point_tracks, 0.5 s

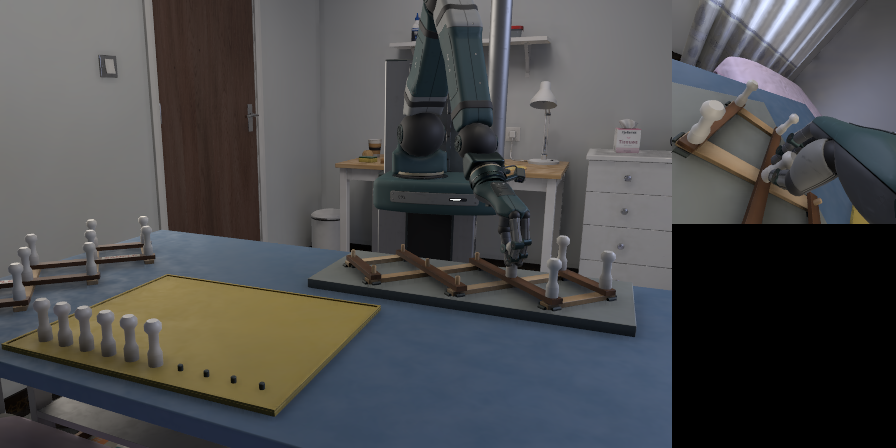R 305 60 998, 3 100 8, 16 7 -99, 4, tips 16 36 124, 24 55 125, 6 55 124. Base. Camera 1127, -1 -98 -22
0: (510.1, 188.3, 0.989)
1: (507.4, 256.6, 1.009)
2: (513.7, 258.4, 0.986)
3: (0.016, 0.036, 0.124)
4: (0.024, 0.055, 0.125)
5: (0.006, 0.055, 0.124)
base: (0.000, 0.000, 0.000)

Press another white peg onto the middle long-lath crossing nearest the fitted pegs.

0: (510.0, 188.7, 0.989)
1: (507.6, 257.1, 1.009)
2: (513.2, 258.7, 0.987)
3: (0.016, 0.035, 0.123)
4: (0.025, 0.055, 0.125)
5: (0.006, 0.055, 0.125)
